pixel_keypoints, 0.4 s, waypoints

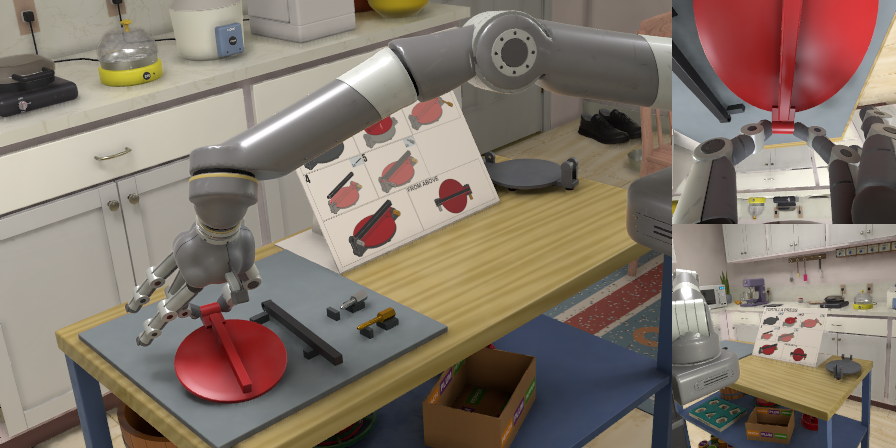R -191 121 1390, -17 65 74, -91 19 -38, 23, tips 0 -26 175, 30 105 172, 0 20 177, -30 105 172. Camera 734, -8 -91 -40

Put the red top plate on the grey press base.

R383491442386571444367577448t500523491i500494504m500467484r500494504
